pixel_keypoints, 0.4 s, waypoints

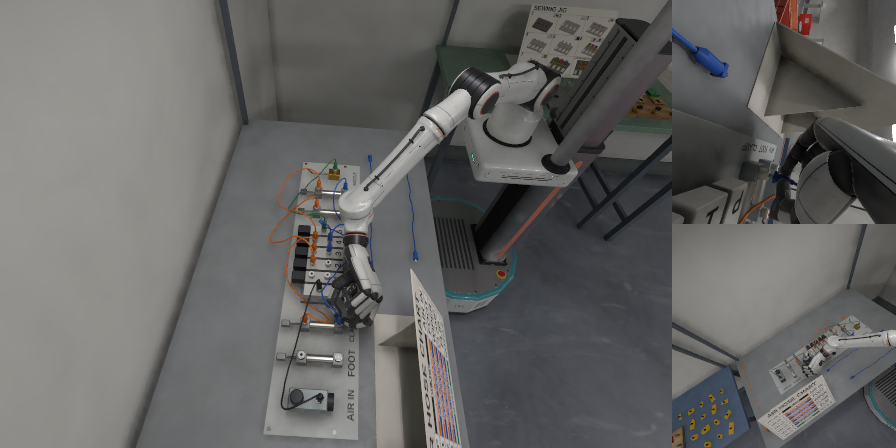R 6 245 850, -59 81 1, 74 54 -40, 0, tips 24 52 154, 26 79 157, 9 64 89, -14 61 79, -31 60 72. Base. Camera 903, 6 -59 -80

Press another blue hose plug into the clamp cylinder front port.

R530588504499641505504649505t501511495i502489494m500500501r500500500l501500500 B500500500
